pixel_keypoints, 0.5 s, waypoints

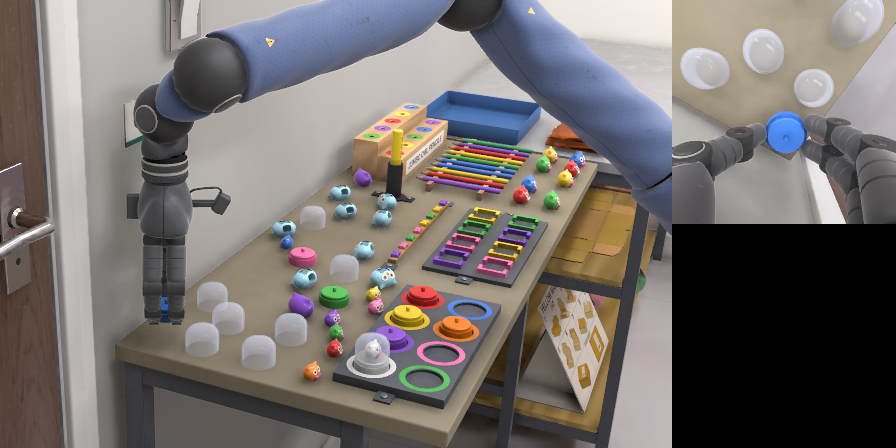R -232 104 1353, -5 93 37, 12 37 -92, 38, tips 0 -30 176, 15 30 178, -15 30 178. Base. Camera 1452, 5 -93 -37

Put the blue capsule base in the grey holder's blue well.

R408474514404585508407605519t500507498i500495499m500494498 B500500500
